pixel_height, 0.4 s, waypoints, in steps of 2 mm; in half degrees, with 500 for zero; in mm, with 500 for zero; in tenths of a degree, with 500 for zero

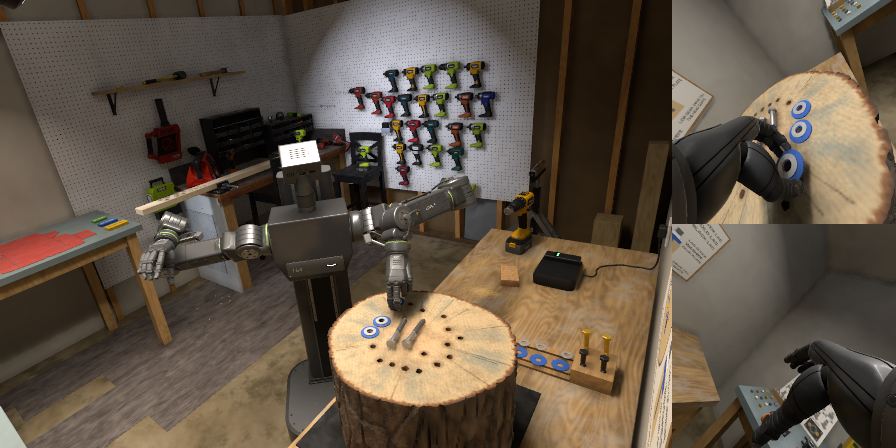R -499 466 896, 5 77 -64, 5 -64 -76, 81, tips 13 -10 103, 18 89 104, 3 90 105, -11 90 102, -24 88 86. L 76 582 864, 0 100 0, 16 0 99, 37, tips 12 -14 104, 20 -63 105, 5 -63 105, -9 -36 48, -19 -35 44. Base. Camera 1566, -5 38 92, 99 12 0

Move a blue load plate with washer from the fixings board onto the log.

R162278550501501500500t500500500 L394305484500500500486t500492499i499504499m500504499r500500500l500500500 B500500500
